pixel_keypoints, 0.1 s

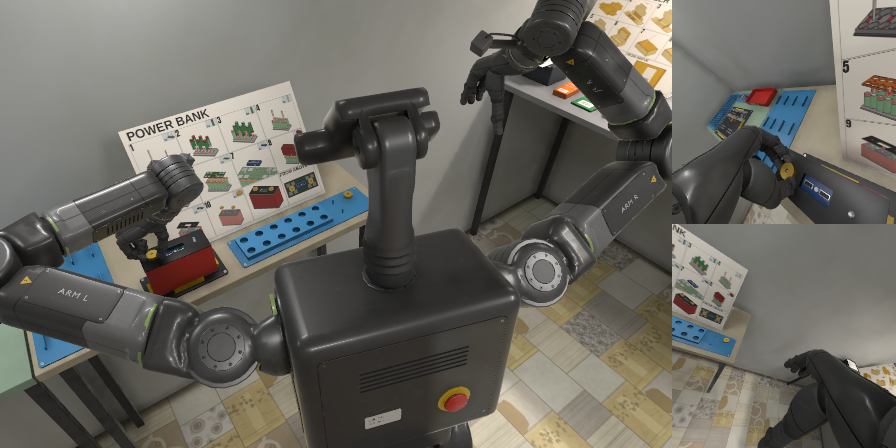R 273 -209 846, 2 74 67, -27 -65 72, 96, tips 15 -12 123, 21 106 124, 4 106 125, -13 107 122, -28 104 102. L -375 59 920, 1 74 67, 100 1 -4, 15, tips 14 -32 123, 24 -63 125, 6 -62 125, -10 -40 63, -21 -39 57. Base. Camera 761, -2 -74 -67

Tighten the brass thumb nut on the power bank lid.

R658237500660355500629312500 L298475500321542500312541501t506464483i497519493m499518491r500500498l500499498 B500500500
